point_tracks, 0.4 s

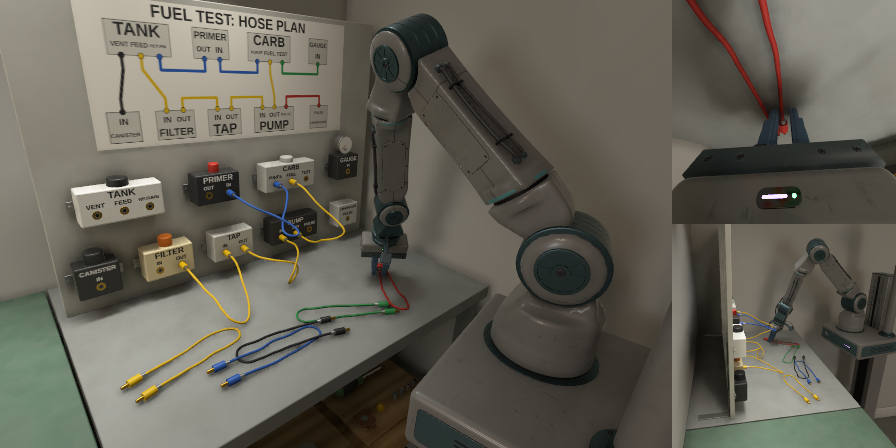R 114 121 1044, -4 72 70, -100 -4 -2, 16. Camera 509, 4 -93 -37
0: (384.1, 237.4, 0.960)
1: (385.0, 269.1, 1.044)
2: (371.3, 268.6, 1.044)

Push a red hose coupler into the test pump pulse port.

0: (384.0, 237.2, 0.959)
1: (381.8, 268.9, 1.043)
2: (374.2, 268.5, 1.043)
